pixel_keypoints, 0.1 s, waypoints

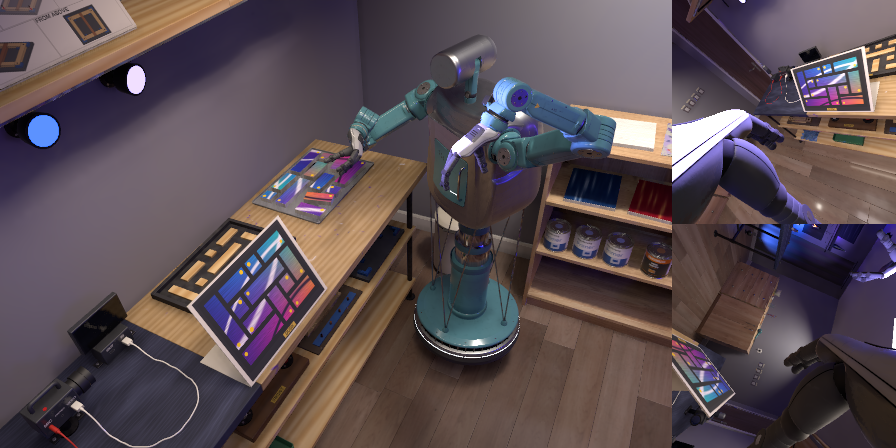R -6 -185 1686, -80 59 -11, 39 38 -84, 96, tips 15 -12 123, 21 106 124, 4 106 125. L 318 -118 1315, 9 78 63, 91 -32 27, 96, tips 15 12 123, 21 -106 124, 4 -106 125. Base. Camera 1271, -9 -77 -63

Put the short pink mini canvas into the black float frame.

R520400543495430568500452571t500500500i500500500m500500500 L630363500646417500607438500 B500500500
